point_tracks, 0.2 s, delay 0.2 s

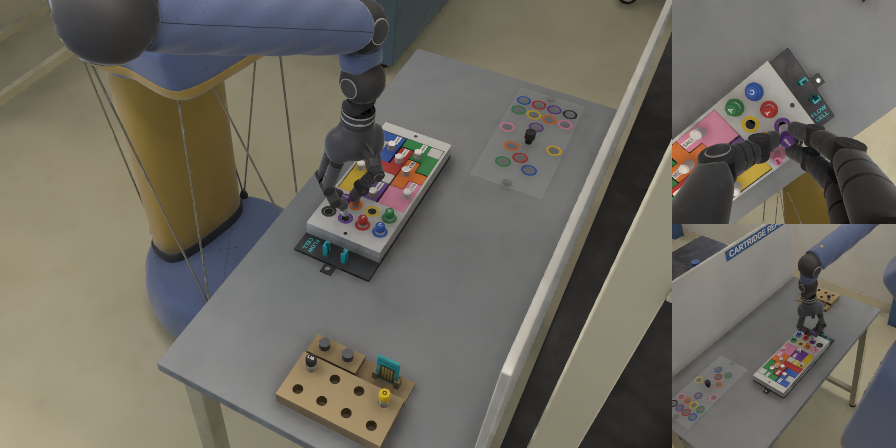R 22 -56 1357, -8 69 72, -94 19 -29, 5, tips 0 -15 176, 15 14 178, -15 12 178. Base. Camera 1916, 1 -68 -74
0: (352.8, 146.0, 1.271)
1: (352.7, 192.9, 1.361)
2: (340.4, 195.2, 1.353)
3: (0.000, -0.015, 0.176)
4: (0.015, 0.014, 0.178)
5: (-0.015, 0.012, 0.178)
base: (0.000, 0.000, 0.000)

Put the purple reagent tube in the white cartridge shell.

0: (354.8, 152.3, 1.283)
1: (352.3, 198.9, 1.372)
2: (342.7, 200.6, 1.366)
3: (0.000, -0.005, 0.172)
4: (0.015, 0.007, 0.175)
5: (-0.015, 0.004, 0.174)
